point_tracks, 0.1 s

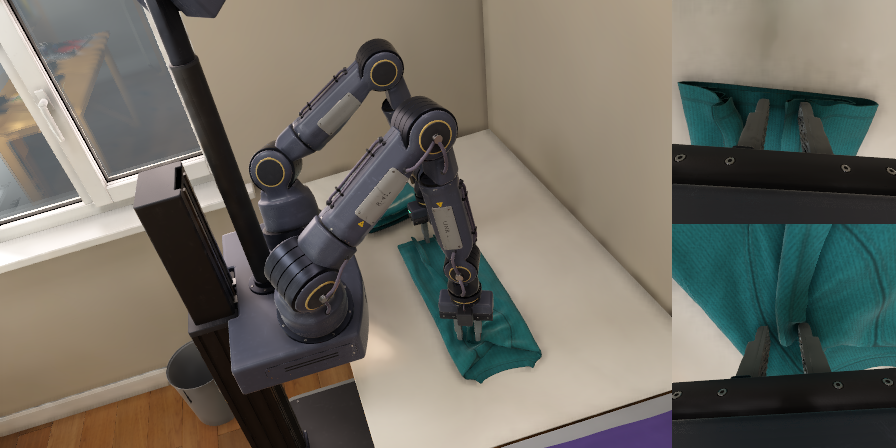R 300 248 1276, 20 77 60, 95 0 -31, 30. L 271 33 1570, 20 77 60, 96 -28 4, 30. Base. Camera 1048, -20 -77 -60
0: (464.6, 295.8, 1.204)
1: (456.9, 332.2, 1.284)
2: (479.5, 333.5, 1.269)
10: (428.4, 200.6, 1.497)
11: (441.5, 232.4, 1.571)
12: (424.2, 237.6, 1.569)
base: (0.000, 0.000, 0.000)

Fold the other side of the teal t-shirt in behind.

0: (463.1, 295.8, 1.205)
1: (455.5, 332.3, 1.285)
2: (478.1, 333.5, 1.269)
10: (427.4, 200.8, 1.497)
11: (440.6, 232.6, 1.570)
12: (423.3, 237.8, 1.568)
